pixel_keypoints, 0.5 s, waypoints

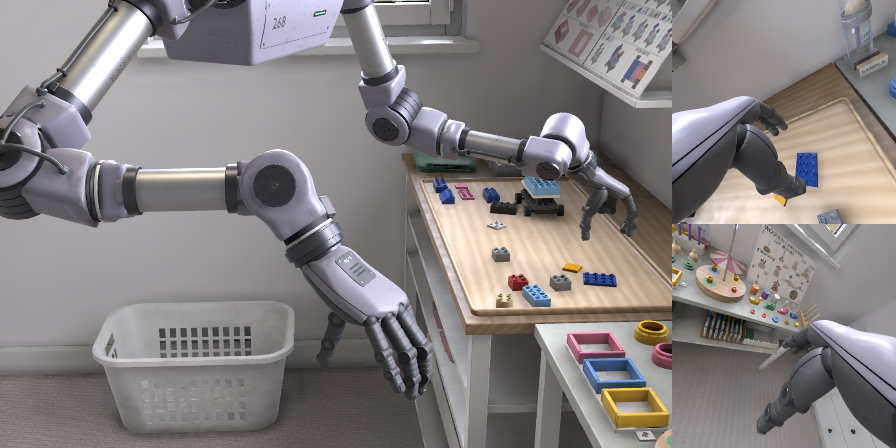R 40 155 982, 1 94 34, 89 15 -44, 96, tips 15 -12 123, 26 105 124, 5 106 125, -16 106 122, -40 102 103. L 529 15 1756, 2 94 34, -96 11 -27, 76, tips 15 -2 124, 25 -92 125, 5 -93 125, -11 -40 66, -27 -38 59. Base. Camera 732, -1 -94 -34

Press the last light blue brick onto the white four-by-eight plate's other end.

R535558500 L748436483732534472753514495t500500500i500500500m500500500r500500500l500500500
